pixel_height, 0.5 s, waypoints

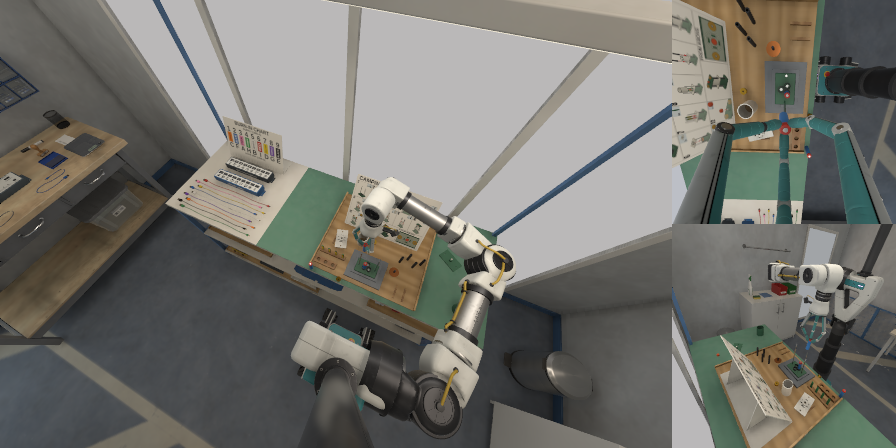R 121 844 363, 0 100 0, -80 0 -60, 13, tips 0 -10 198, 12 7 199, -12 7 199. Base. Camera 1136, 0 88 48, 100 0 0

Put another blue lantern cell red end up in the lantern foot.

R371254185499514500488t500510496i486493495m513492495 B500500500
